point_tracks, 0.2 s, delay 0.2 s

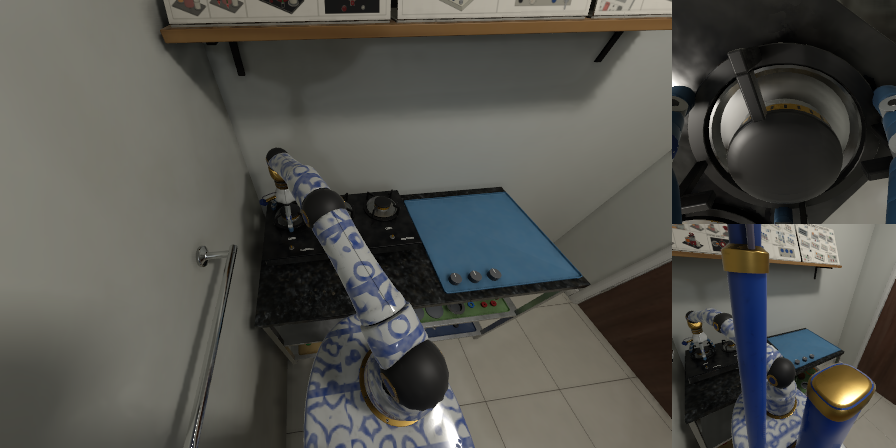R -182 -44 906, 1 64 77, -13 -76 64, 142, tips 0 -82 147, 71 41 147, -70 40 147. Base. Camera 761, 0 -65 -76
0: (284.7, 189.8, 0.814)
1: (290.1, 227.6, 0.855)
2: (290.1, 198.3, 0.958)
3: (0.000, -0.082, 0.147)
4: (0.071, 0.041, 0.147)
5: (-0.070, 0.040, 0.147)
base: (0.000, 0.000, 0.000)

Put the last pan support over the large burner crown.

0: (284.6, 190.1, 0.815)
1: (290.1, 226.9, 0.859)
2: (290.1, 199.4, 0.956)
3: (-0.001, -0.069, 0.151)
4: (0.058, 0.031, 0.152)
5: (-0.055, 0.029, 0.152)
